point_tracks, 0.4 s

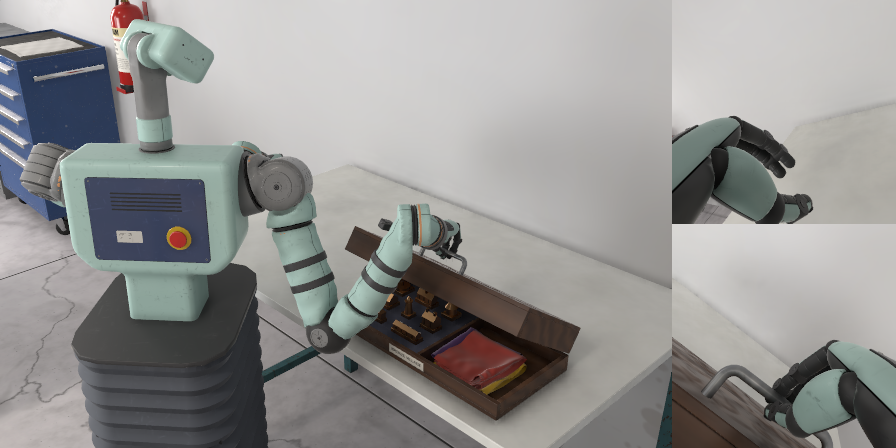R 223 59 1538, 13 67 73, 71 -57 41, 0, tips 13 34 103, 18 45 106, 3 41 104. L -127 -114 1975, 43 64 63, -8 73 -68, 28, tips 12 -19 104, 18 -60 105, 3 -60 105. Base. Camera 953, -3 -90 -43
0: (442.7, 211.7, 1.451)
1: (440.8, 254.8, 1.534)
2: (447.1, 249.0, 1.542)
3: (0.013, 0.034, 0.103)
4: (0.018, 0.045, 0.106)
5: (0.003, 0.041, 0.104)
10: (264.4, 147.1, 1.899)
11: (285.4, 185.8, 1.959)
12: (287.7, 173.3, 1.991)
13: (0.012, -0.019, 0.104)
14: (0.018, -0.060, 0.105)
15: (0.003, -0.060, 0.105)
base: (0.000, 0.000, 0.000)

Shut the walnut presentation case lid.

0: (428.7, 225.5, 1.437)
1: (431.2, 265.3, 1.525)
2: (437.4, 258.8, 1.532)
3: (0.016, 0.055, 0.093)
4: (0.016, 0.025, 0.096)
5: (0.004, 0.036, 0.101)
10: (263.5, 147.0, 1.898)
11: (284.6, 185.7, 1.958)
12: (287.0, 173.2, 1.991)
